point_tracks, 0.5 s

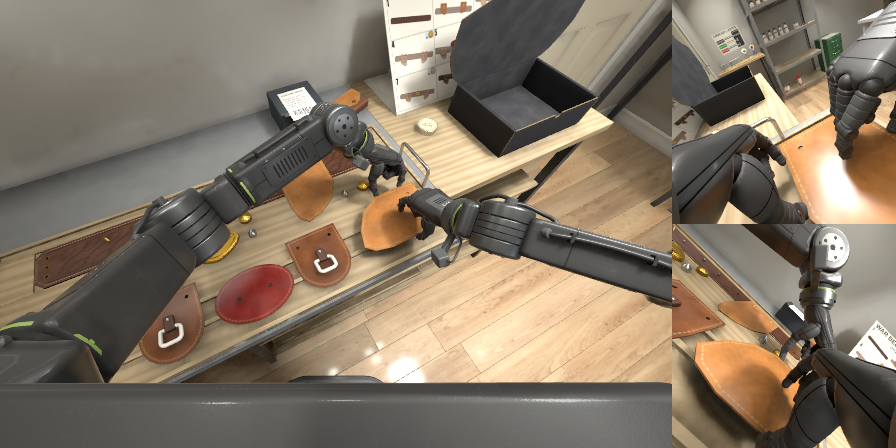R 149 -6 591, -11 35 93, -49 -83 26, 36, tips 12 5 104, 13 71 105, 5 37 62, -8 34 55, -17 32 50. L 113 -79 644, 16 73 67, -88 41 -23, 29, tips 12 -11 104, 13 -68 105, 5 -37 62, -8 -34 56, -18 -33 50. Base. Head 0 58. Camera 553, 0 -53 -85
0: (435.1, 193.3, 0.480)
1: (417.2, 231.9, 0.584)
2: (401.7, 208.6, 0.598)
3: (0.012, 0.005, 0.104)
4: (0.013, 0.071, 0.105)
5: (0.005, 0.037, 0.062)
6: (-0.008, 0.034, 0.055)
7: (-0.017, 0.032, 0.050)
10: (384.5, 136.0, 0.563)
11: (377.3, 191.1, 0.638)
12: (396.4, 182.5, 0.650)
13: (0.012, -0.011, 0.104)
14: (0.013, -0.068, 0.105)
15: (0.005, -0.037, 0.062)
16: (-0.008, -0.034, 0.056)
17: (-0.018, -0.033, 0.050)
base: (0.000, 0.000, 0.000)
head: (-0.002, 1.011)

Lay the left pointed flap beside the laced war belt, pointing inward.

0: (429.0, 177.9, 0.482)
1: (409.2, 216.5, 0.587)
2: (394.8, 202.7, 0.594)
3: (0.012, 0.024, 0.103)
5: (0.005, 0.036, 0.062)
6: (-0.009, 0.034, 0.055)
10: (363.7, 132.8, 0.554)
11: (364.0, 189.1, 0.628)
12: (379.9, 177.1, 0.645)
13: (0.019, -0.010, 0.104)
14: (0.014, -0.067, 0.105)
